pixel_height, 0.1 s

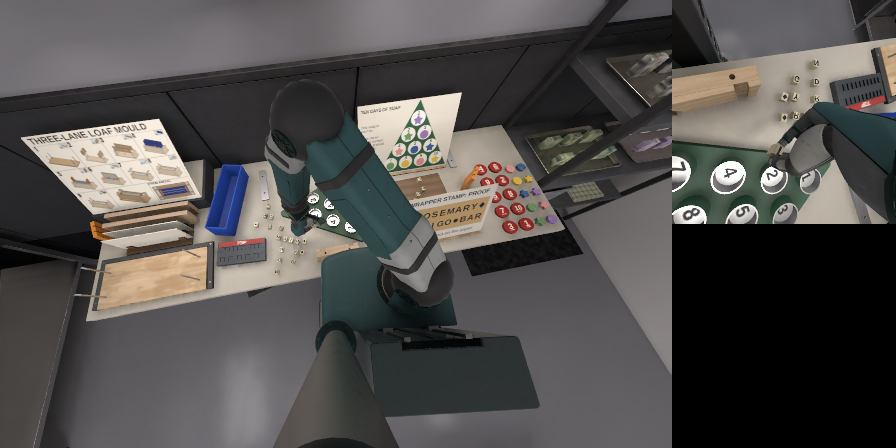R -92 802 320, 43 80 42, -62 59 -51, 5, tips 15 33 124, 15 61 126, 7 45 63. Base. Head -3 68. Camera 893, 0 93 37, 100 0 0

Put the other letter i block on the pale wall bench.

R301229088498475497495t501510498i502490497m500500500 B500500500
